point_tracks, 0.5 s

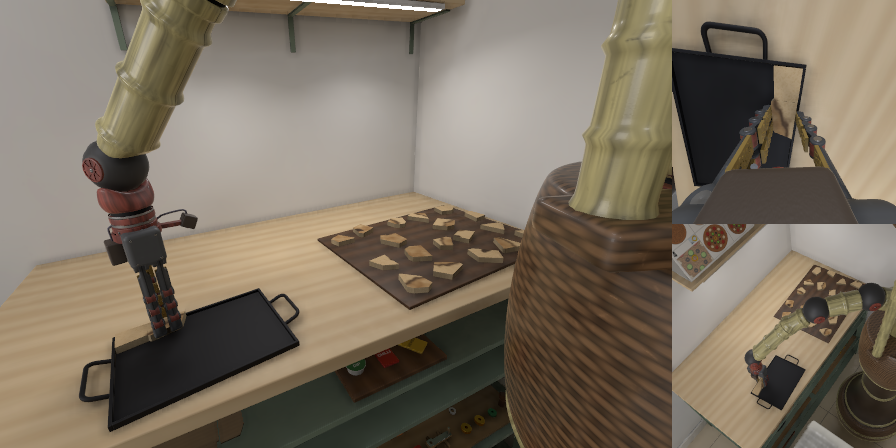R -316 168 581, 5 93 37, -66 -25 71, 37. Base. Camera 385, -5 -93 -36
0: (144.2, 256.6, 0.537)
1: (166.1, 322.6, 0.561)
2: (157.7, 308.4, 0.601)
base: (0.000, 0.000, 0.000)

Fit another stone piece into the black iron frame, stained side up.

0: (143.9, 257.3, 0.538)
1: (167.0, 325.3, 0.556)
2: (156.4, 307.3, 0.607)
